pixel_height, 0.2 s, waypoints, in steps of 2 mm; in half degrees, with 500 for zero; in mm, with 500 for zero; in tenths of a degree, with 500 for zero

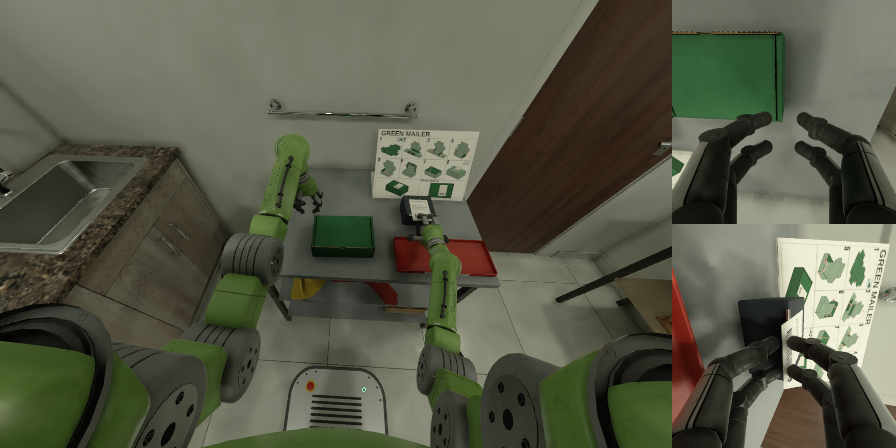R 347 696 557, 5 31 95, 2 -95 31, 7, tips 18 -12 146, 18 11 147, -18 10 147, -18 -10 147. L -99 601 544, 7 99 10, -100 7 4, 26, tips 19 21 147, 18 -21 147, -18 -21 146, -18 21 147. Base. Camera 1571, 0 79 61, 100 0 0

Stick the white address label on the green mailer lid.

R422219437500500500493t500504500i500495500m500496500r500505500 L308205485500500500499t500499499i500500500m500500500r500500500 B500500500
